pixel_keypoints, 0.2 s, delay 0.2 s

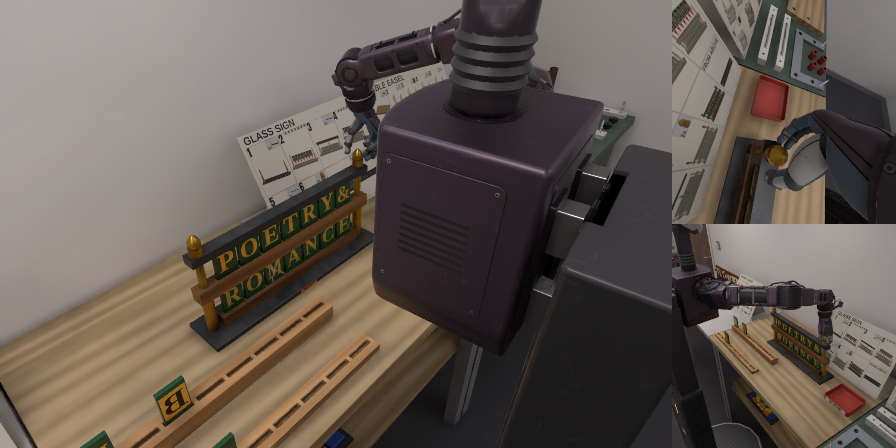R 51 -167 1075, -38 82 42, 87 16 47, 37, tips 13 15 104, 20 64 105, 6 64 106, -8 34 55, -18 33 49. Base. Camera 729, -1 -82 -58

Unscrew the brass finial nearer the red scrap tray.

R544324485508384507533400493t500500500i500500500r500500500l500500500 B500500500
